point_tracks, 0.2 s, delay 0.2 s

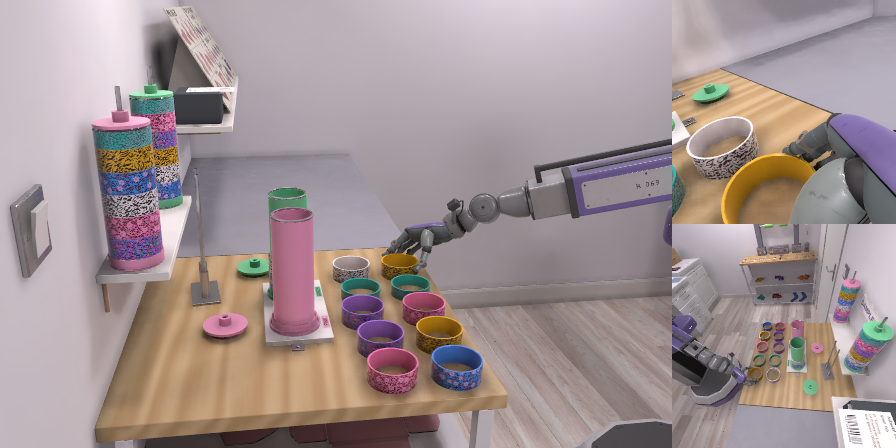R 157 89 1461, -55 81 -21, -65 -26 72, 82, tips 15 -1 122, 21 97 121, 4 95 123, -12 92 119, -28 91 103. Base. Camera 611, 0 -94 -34
0: (427.2, 219.9, 1.486)
1: (416.7, 267.1, 1.424)
2: (385.7, 254.2, 1.497)
3: (0.015, -0.001, 0.122)
4: (0.021, 0.097, 0.121)
5: (0.004, 0.095, 0.123)
6: (-0.012, 0.092, 0.119)
7: (-0.028, 0.091, 0.103)
base: (0.000, 0.000, 0.000)

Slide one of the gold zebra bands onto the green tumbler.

0: (427.5, 211.5, 1.478)
1: (414.6, 257.7, 1.422)
2: (388.0, 247.0, 1.484)
3: (0.016, 0.014, 0.123)
4: (0.021, 0.090, 0.123)
5: (0.004, 0.090, 0.123)
7: (-0.028, 0.092, 0.103)
